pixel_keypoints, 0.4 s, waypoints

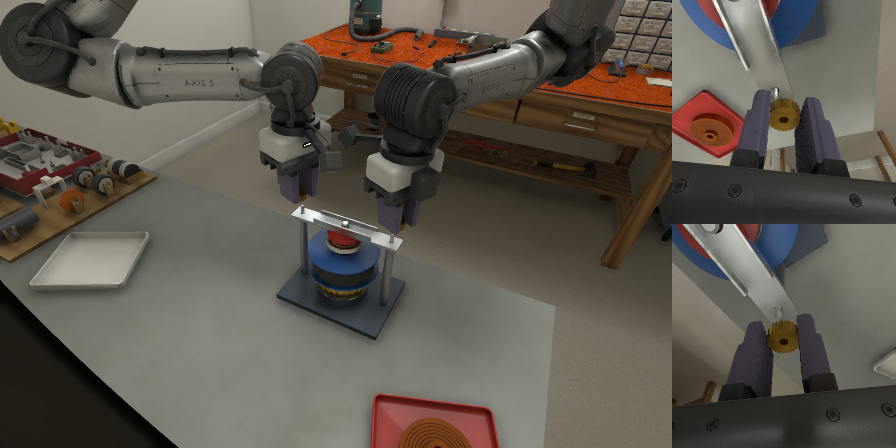R -59 -56 622, -2 80 61, -75 39 -54, 23. L 90 -10 575, -2 79 61, 81 -35 47, 23. Base. Camera 531, 2 -79 -61

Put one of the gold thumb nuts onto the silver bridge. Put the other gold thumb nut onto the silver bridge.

R464341507470445496461452516 L568379491563488483552496501 B500500500
